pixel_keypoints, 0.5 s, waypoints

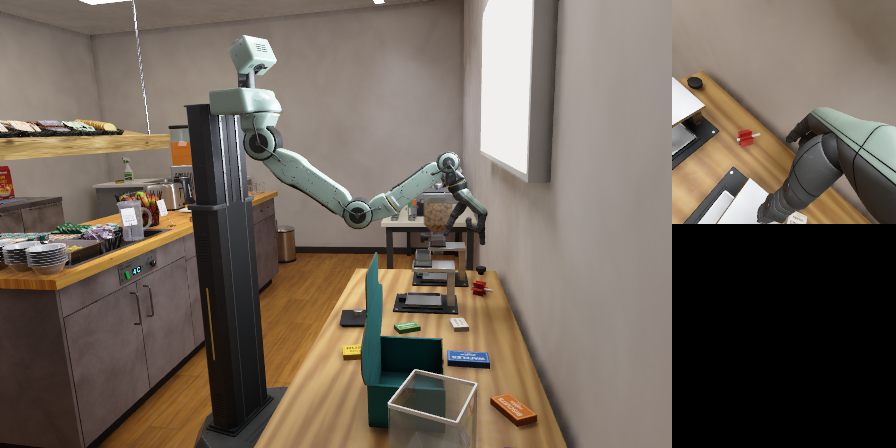R 441 41 1605, -21 96 19, 97 23 -6, 74, tips 19 -7 149, 19 120 150, 8 52 89, -13 48 79. Base. Camera 607, -4 -98 -19

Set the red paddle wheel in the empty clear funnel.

R641507518624549546652560513t500500500i500501500m500500499r500500500
